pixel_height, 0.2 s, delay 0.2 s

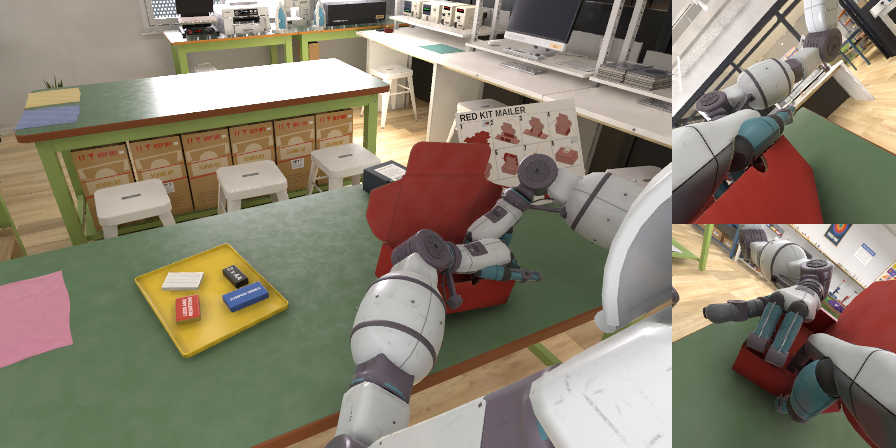R 328 660 857, -10 100 0, -90 -9 -42, 7, tips 20 44 153, 30 72 154, 6 70 153. L 349 643 797, 40 84 35, -82 50 -27, 0, tips 84 -118 99, 33 -62 90, 7 -61 94. Base. Camera 685, 0 53 85, 100 1 0

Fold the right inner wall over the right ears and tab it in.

R477270024500500500494t501507498i500500500m500497499 L496278047497500503501t500500500i500500500m499502499 B500500500
